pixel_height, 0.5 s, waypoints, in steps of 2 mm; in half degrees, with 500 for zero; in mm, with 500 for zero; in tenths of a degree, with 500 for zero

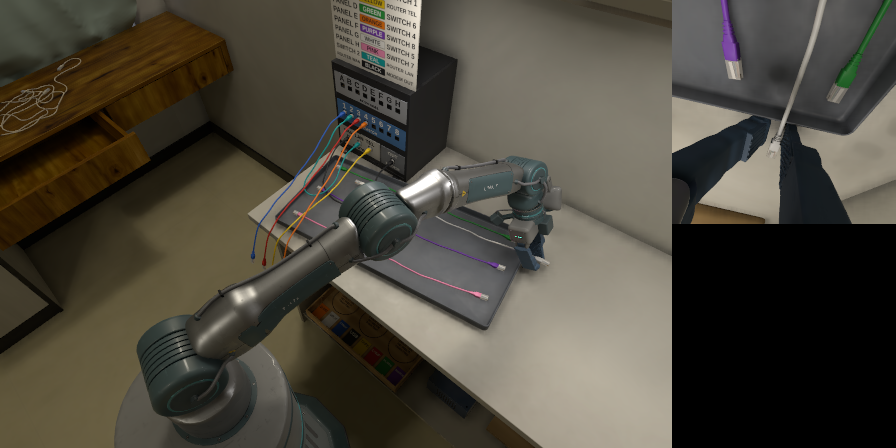R 407 901 601, 29 93 -23, 62 0 78, 19. Base. Camera 1681, -7 77 64, 100 9 0

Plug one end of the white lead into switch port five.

R534257390498502497481 B500500500
